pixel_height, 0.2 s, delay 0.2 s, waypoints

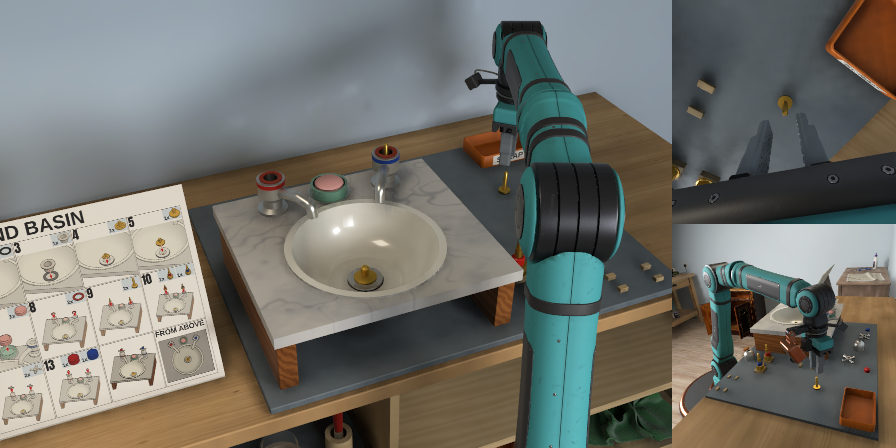R 307 823 1373, 0 100 -1, 40 1 92, 28. Camera 924, -2 58 81, 100 3 0

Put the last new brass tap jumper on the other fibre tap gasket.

R506161084500501500500
